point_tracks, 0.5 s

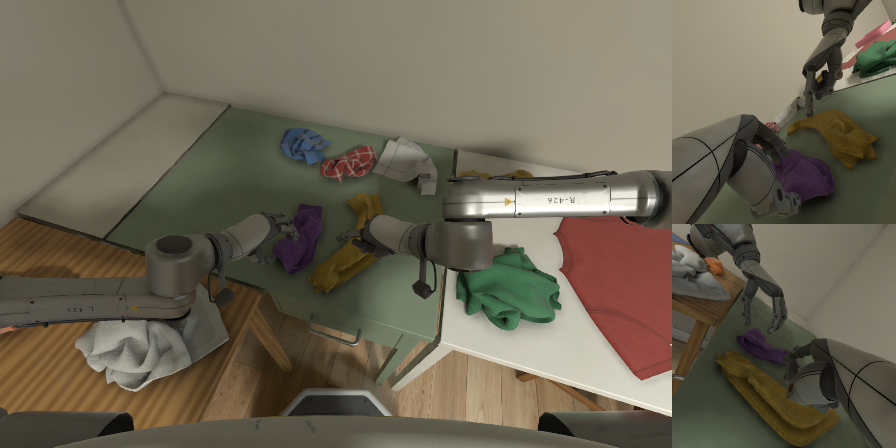R 70 66 640, -19 45 87, -75 -64 17, 0, tips 27 86 102, 31 119 131, 5 43 70, -11 41 64. L -122 52 649, 27 32 91, -63 77 -8, 50, tips 13 -18 134, 25 -84 136, 6 -84 135, -11 -84 131. Base. Head 0 53. Camera 1390, 0 -59 -80
0: (385.0, 229.5, 0.535)
1: (370.1, 255.9, 0.638)
2: (363.1, 249.9, 0.641)
3: (0.027, 0.086, 0.102)
4: (0.031, 0.119, 0.131)
5: (0.005, 0.043, 0.070)
6: (-0.011, 0.041, 0.064)
10: (252.2, 230.6, 0.540)
11: (270.4, 258.4, 0.646)
12: (290.5, 234.2, 0.652)
13: (0.013, -0.018, 0.134)
14: (0.025, -0.084, 0.136)
15: (0.006, -0.084, 0.135)
16: (-0.011, -0.084, 0.131)
base: (0.000, 0.000, 0.000)
head: (0.000, 0.930)

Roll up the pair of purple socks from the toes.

0: (385.0, 229.6, 0.535)
1: (370.1, 255.9, 0.638)
2: (363.1, 250.0, 0.641)
3: (0.027, 0.085, 0.102)
5: (0.006, 0.043, 0.069)
10: (246.4, 213.9, 0.523)
11: (263.0, 247.5, 0.627)
12: (280.8, 220.7, 0.641)
13: (0.013, -0.017, 0.134)
15: (0.007, -0.085, 0.135)
head: (0.001, 0.931)
